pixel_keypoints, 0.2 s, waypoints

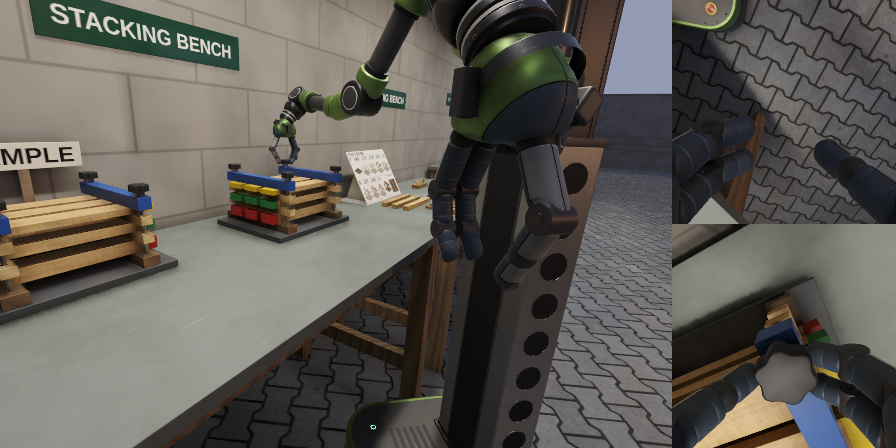R -199 -248 1364, -3 96 28, 82 -13 56, 29, tips 0 -23 144, 12 22 146, -12 23 146. L 116 23 276, -4 96 28, 26 28 -92, 37, tips 0 28 145, 12 -26 146, -12 -27 147. Base. Camera 354, 4 -96 -28

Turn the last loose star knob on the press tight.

R448356500443403507453403493t500521493i500484495m500483495 L672301501673565493623523508t500500500i500501500m500500500 B500500500
